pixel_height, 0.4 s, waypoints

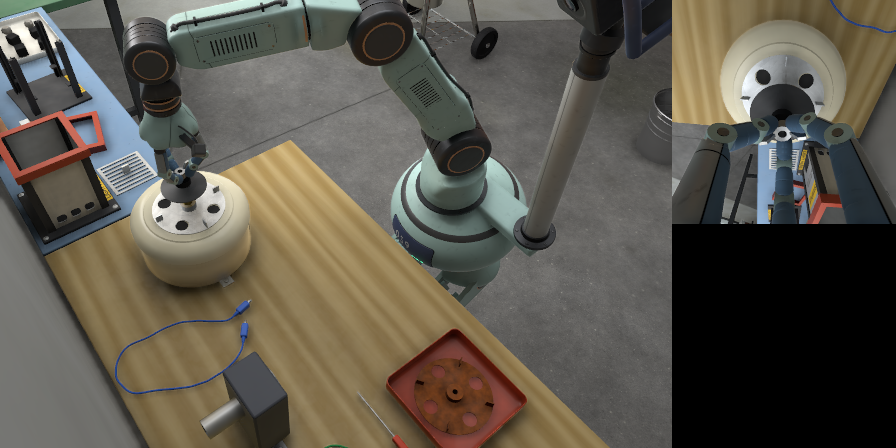R -255 733 717, 0 100 0, -97 0 -24, 14, tips 0 -16 146, 12 4 146, -14 9 146. Base. Camera 955, 3 77 64, 100 -4 0

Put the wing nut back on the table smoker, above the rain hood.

R178169226500499500486t500501499i499500499m501499500 B500500500
